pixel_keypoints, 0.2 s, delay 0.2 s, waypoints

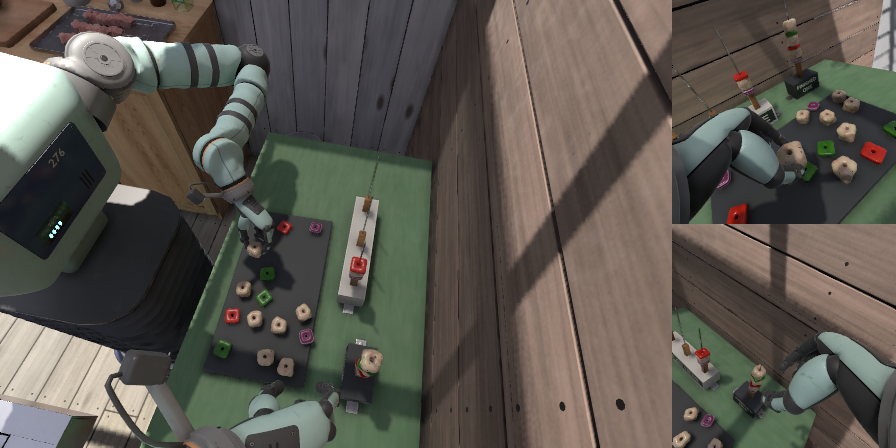R -37 170 335, -6 10 99, 100 2 5, 19, tips 13 17 104, 13 62 105, 5 36 62. L -173 51 699, -20 82 54, -94 -31 12, 13, tips 13 -21 104, 12 -57 105, 6 -37 55. Base. Camera 751, 6 -50 -86

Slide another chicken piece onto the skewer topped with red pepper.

R452854499442746500484745500t500500500i500500500m500500499 L469437314457523331467527333t502481494i503520493m500499497 B500500500
